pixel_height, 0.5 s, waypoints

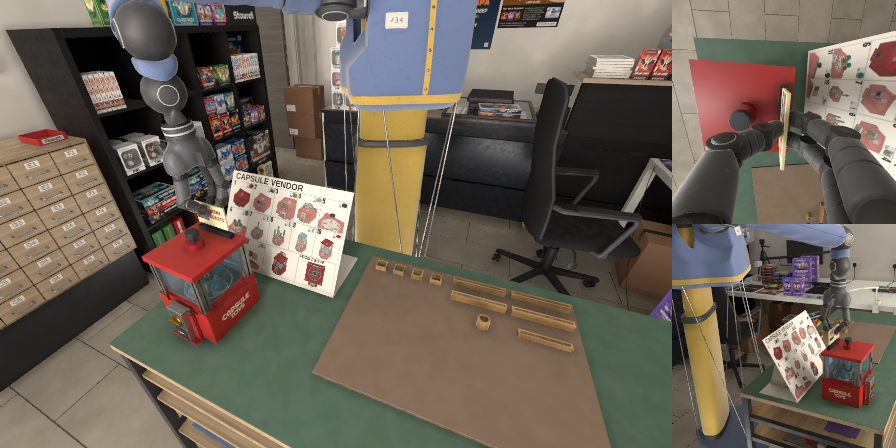R -312 359 631, 4 100 7, 47 -8 88, 0, tips 0 -11 176, 15 10 178, -15 10 178. Base. Camera 650, -1 55 84, 100 2 0

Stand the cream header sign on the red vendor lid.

R209208288500500500500t500529483i500478489m500476488 B500500500
